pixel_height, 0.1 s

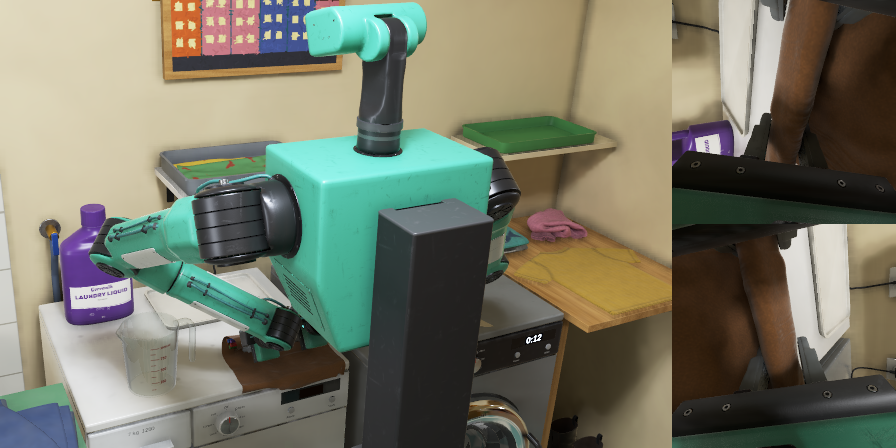R -66 960 1678, -50 57 65, -27 -82 51, 32. L -161 960 1625, -42 57 71, 27 82 -50, 29. Base. Camera 991, 2 38 93, 100 -5 0

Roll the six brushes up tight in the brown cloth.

R288329032500500500519 L246339031500500500498
